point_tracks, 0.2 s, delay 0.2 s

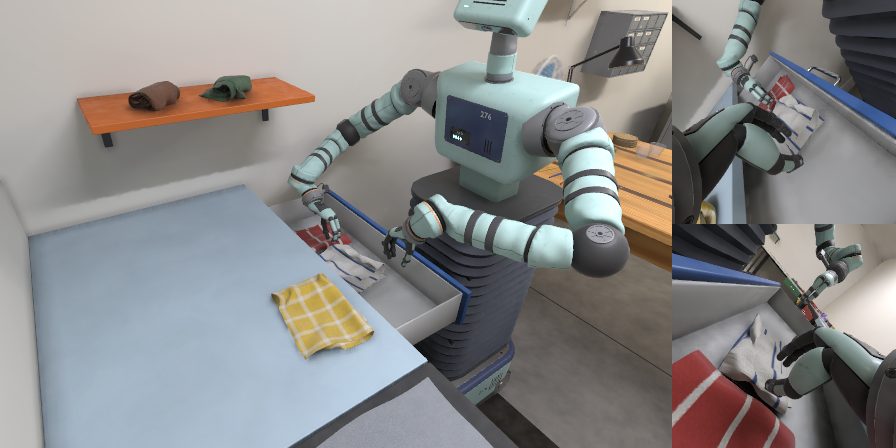R -14 40 1203, 14 94 30, 55 17 -82, 30, tips 12 18 104, 18 61 105, 4 60 105. L 154 85 1001, -4 85 53, 57 46 -69, 29, tips 13 -18 104, 18 -60 105, 3 -60 105. Base. Camera 1414, 3 -84 -53
0: (324.4, 197.8, 1.167)
1: (326.0, 234.8, 1.223)
2: (335.0, 238.1, 1.183)
3: (0.012, 0.018, 0.104)
4: (0.018, 0.061, 0.105)
5: (0.004, 0.060, 0.105)
10: (403.2, 215.9, 0.938)
11: (403.8, 262.4, 0.984)
12: (390.4, 252.2, 1.018)
13: (0.013, -0.018, 0.104)
14: (0.018, -0.060, 0.105)
15: (0.003, -0.060, 0.105)
base: (0.000, 0.000, 0.000)

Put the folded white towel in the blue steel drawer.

0: (321.1, 197.0, 1.108)
1: (321.4, 234.6, 1.171)
2: (330.8, 239.4, 1.131)
4: (0.017, 0.061, 0.105)
10: (403.2, 215.9, 0.938)
11: (403.9, 262.5, 0.984)
12: (390.4, 252.2, 1.018)
13: (0.013, -0.018, 0.105)
